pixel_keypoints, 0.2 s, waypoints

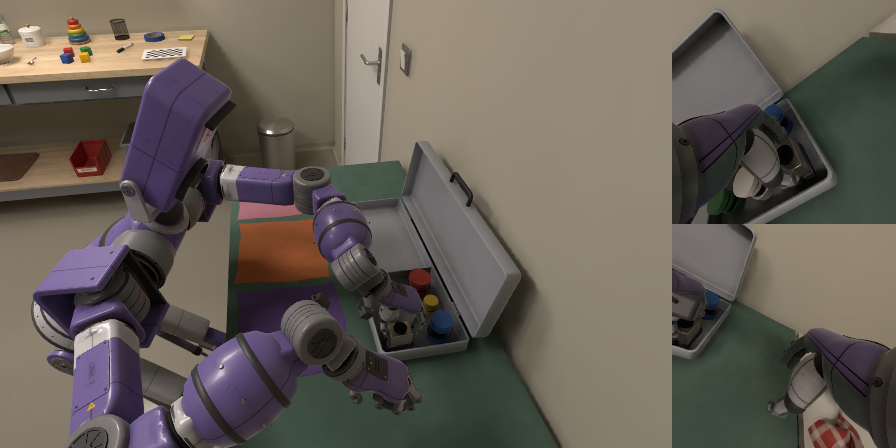R 73 290 684, 0 77 64, 100 5 -7, 57, tips 15 11 124, 24 83 125, 7 83 125, -10 40 66. L 141 230 908, 0 77 64, -99 11 -13, 44, tips 15 -17 124, 24 -76 126, 6 -76 125, -10 -43 56. Base. Camera 1613, 0 -77 -64

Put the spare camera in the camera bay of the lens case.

R548699500518756500567762500t500500500i500500500m500500500r500500500 L569602504552658504574654503t502473494i499514498m500512497r500501501 B500500500
